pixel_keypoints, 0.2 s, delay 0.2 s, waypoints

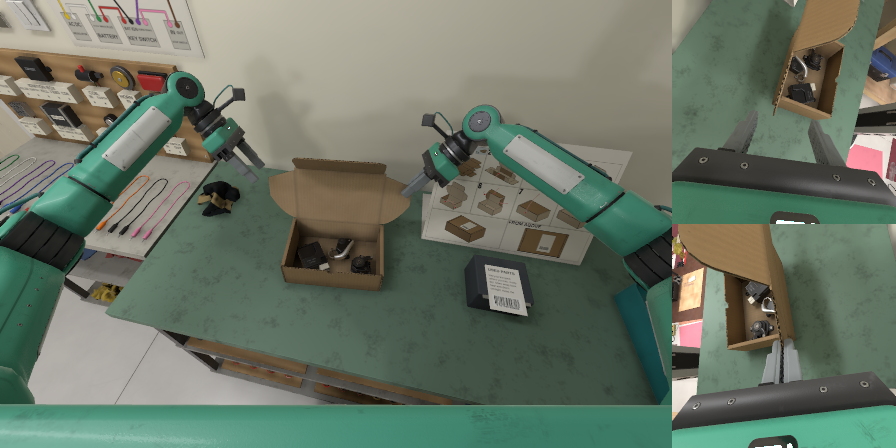R 173 -80 696, -63 58 52, 11 -59 80, 2. L -193 -129 688, 58 65 49, 2 59 -81, 65. Base. Head 0 50. Camera 670, 0 -64 -77

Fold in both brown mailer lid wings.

R610399500570452505569448497 L398372554430440547438420529 B500500500
